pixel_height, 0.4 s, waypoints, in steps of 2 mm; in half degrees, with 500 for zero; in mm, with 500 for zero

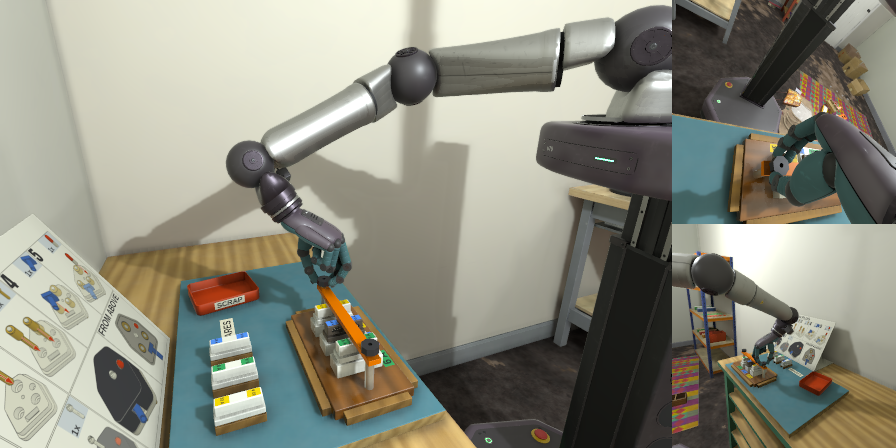R -27 307 596, 0 100 0, 99 0 -10, 18, tips 16 31 124, 24 63 125, 6 65 125, -10 43 56, -22 42 51. Camera 1180, 0 33 95, 100 1 0

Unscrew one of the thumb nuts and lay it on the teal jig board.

R322276436500453500485t500510497i499495498m500494498r500500500l500500500
